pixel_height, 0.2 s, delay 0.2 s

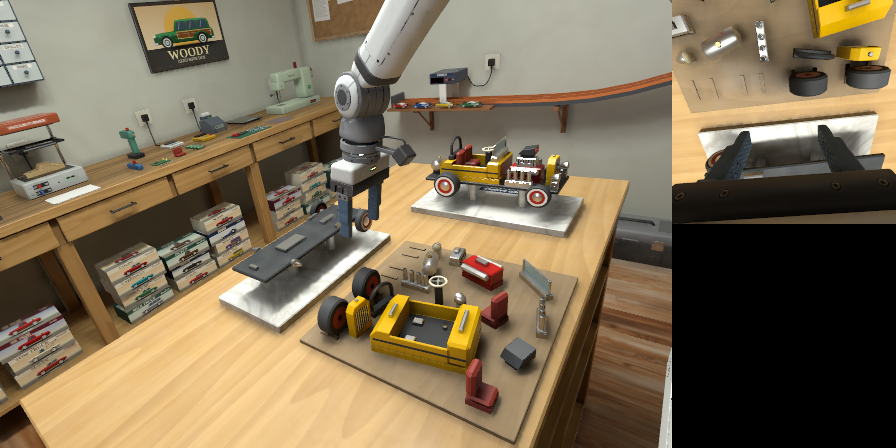R -3 313 648, -13 99 4, -62 -6 -78, 74. Camera 451, -7 43 90, 99 15 0

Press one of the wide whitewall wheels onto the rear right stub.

R363257092501500507500
